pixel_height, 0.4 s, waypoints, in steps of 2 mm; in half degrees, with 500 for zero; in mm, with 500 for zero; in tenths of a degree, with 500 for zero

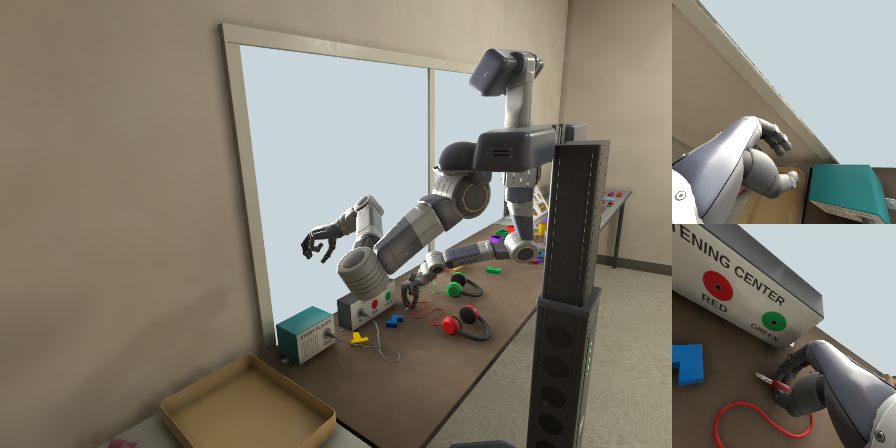R 258 714 1359, -1 100 -1, -61 0 79, 10, tips 15 33 124, 24 57 126, 7 58 125, -9 40 60, -20 39 54. L -88 388 1091, -33 94 8, 91 34 -22, 31, tips 15 -24 124, 24 -70 125, 6 -70 125, -10 -40 66, -21 -39 59. Base. Camera 1489, -2 25 97, 100 7 0

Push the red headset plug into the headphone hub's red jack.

R410295408500500500490t502518494i498491497m499493496r499500498l500501498 L316256551500500500501t500501500i499500500m500500500r500500500l500500500 B500500500
